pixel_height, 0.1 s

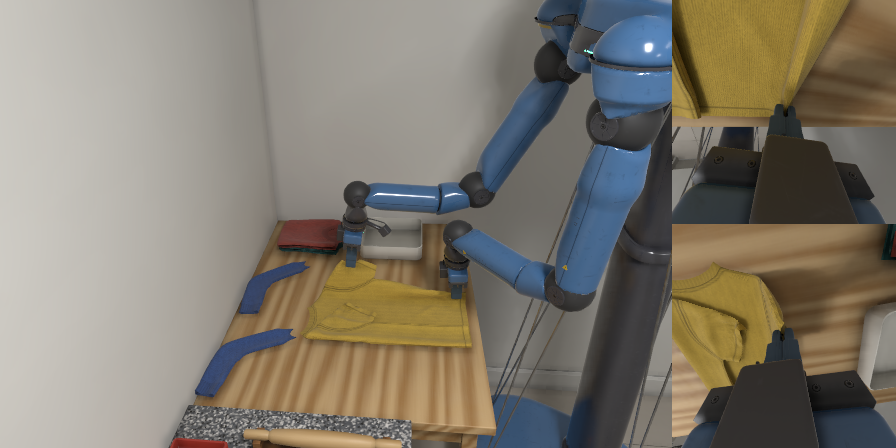R 6 833 1286, -11 99 8, 13 -6 99, 4. L 296 896 1201, 8 97 21, 11 -22 97, 4. Base. Camera 937, -2 48 88, 100 5 0

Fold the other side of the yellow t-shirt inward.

R349263113504501505502 L456293044506500502501 B500500500
